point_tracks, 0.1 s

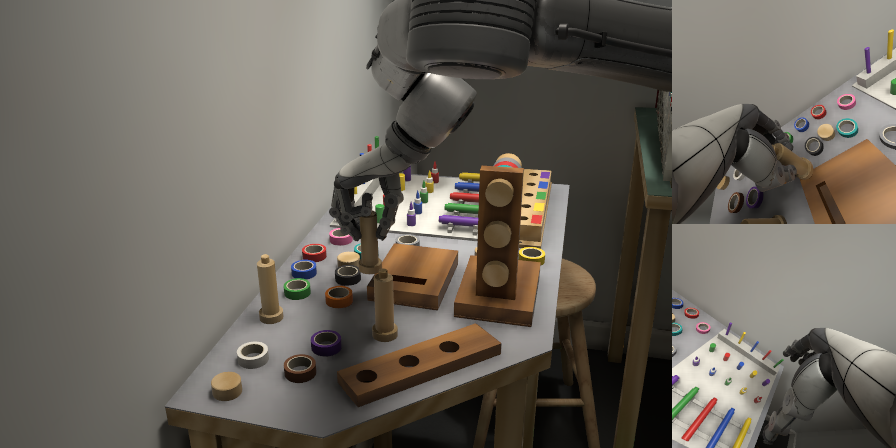R 224 -291 1343, 6 91 42, -95 -8 31, 104, tips 9 -10 133, 25 112 135, 7 113 135, -11 113 131. L 49 8 1053, 5 90 43, 95 9 -30, 19, tips 16 -32 134, 26 -67 135, 7 -66 135, -11 -44 65. Base. Camera 558, -5 -91 -42
0: (453.2, 5.0, 1.293)
1: (485.2, 70.8, 1.324)
2: (420.4, 69.6, 1.362)
3: (0.009, -0.010, 0.133)
4: (0.025, 0.112, 0.135)
5: (0.007, 0.113, 0.135)
6: (-0.011, 0.113, 0.131)
10: (364.9, 152.2, 1.002)
11: (380.2, 229.4, 1.047)
12: (355.1, 227.0, 1.059)
13: (0.016, -0.032, 0.134)
14: (0.026, -0.067, 0.135)
15: (0.007, -0.066, 0.135)
16: (-0.011, -0.044, 0.065)
base: (0.000, 0.000, 0.000)

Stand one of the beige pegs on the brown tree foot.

0: (453.4, 5.0, 1.293)
1: (485.2, 70.9, 1.324)
2: (420.4, 69.6, 1.363)
10: (391.2, 140.3, 1.047)
11: (400.2, 214.4, 1.094)
12: (385.3, 213.1, 1.102)
13: (0.016, -0.044, 0.131)
14: (0.025, -0.061, 0.134)
15: (0.007, -0.060, 0.133)
16: (-0.011, -0.045, 0.062)
